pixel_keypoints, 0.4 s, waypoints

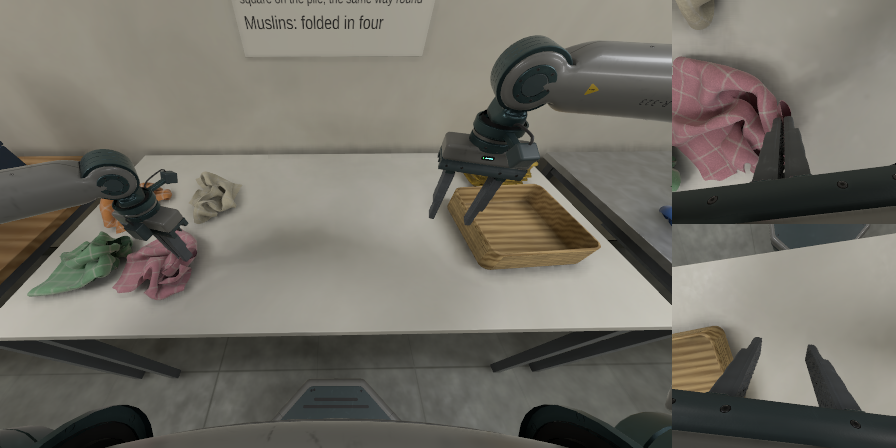R 243 -20 488, 0 66 75, -96 -20 17, 61. L -399 81 604, 0 65 76, 97 18 -16, 3. Base. Head 0 49. Camera 575, 0 -66 -75

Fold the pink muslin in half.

R639413500 L300453372339514387329508395 B500500500 E500499
